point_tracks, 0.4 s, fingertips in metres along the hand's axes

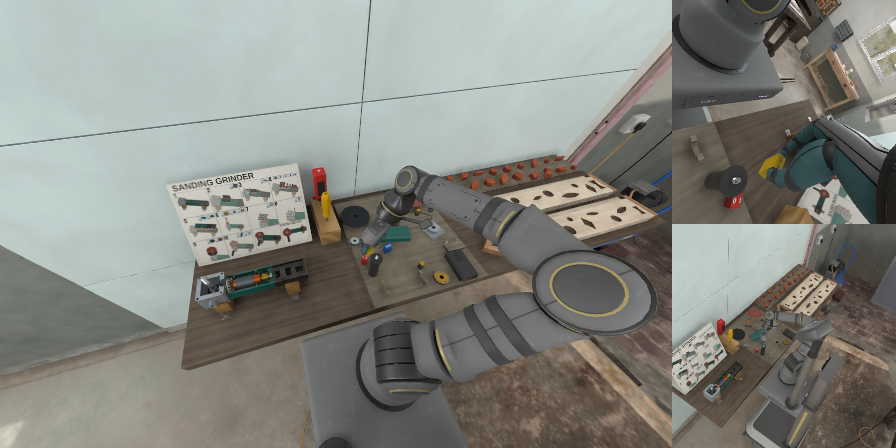R 93 68 617, 1 52 86, -81 50 -30, 7, tips 13 26 105, 13 54 105, 6 37 53. Base. Camera 677, 0 -65 -76
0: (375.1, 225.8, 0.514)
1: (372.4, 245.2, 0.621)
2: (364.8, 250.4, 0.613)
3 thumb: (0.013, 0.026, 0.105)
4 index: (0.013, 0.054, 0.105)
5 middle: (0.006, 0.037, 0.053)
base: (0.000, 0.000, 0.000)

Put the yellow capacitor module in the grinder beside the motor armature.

0: (327.2, 232.2, 0.507)
1: (327.1, 249.4, 0.616)
2: (322.9, 255.0, 0.607)
3 thumb: (0.014, 0.039, 0.101)
4 index: (0.015, 0.042, 0.101)
